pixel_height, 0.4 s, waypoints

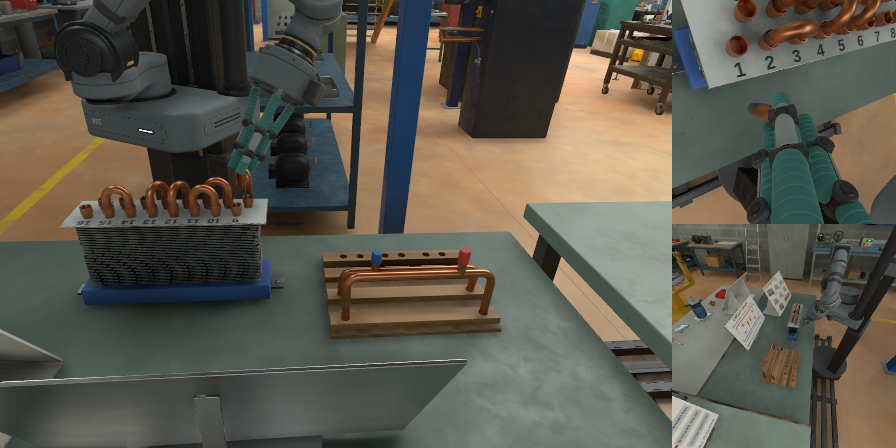R -152 292 707, -42 84 -35, -65 -55 -53, 17. Base. Camera 483, 2 49 87, 100 -3 0

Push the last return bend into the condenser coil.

R204137250499451502496 B500500500
